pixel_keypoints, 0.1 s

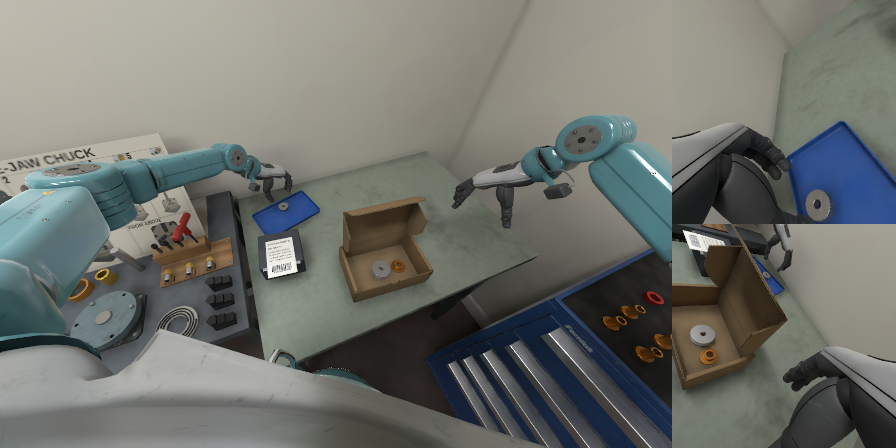R 342 -27 531, 14 73 67, -64 -45 62, 96, tips 15 -10 124, 21 104 125, 4 103 125. L -191 -104 760, 0 61 79, -65 60 -47, 53, tips 15 -13 124, 21 -81 126, 4 -81 125. Base. Head 14 52. Camera 616, 0 -62 -79

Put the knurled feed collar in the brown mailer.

R659414501667497505619468497t500500500i500501500m500500500 L437423536438470537452456528t500499500i500501500m500500500 B500500500 E499500
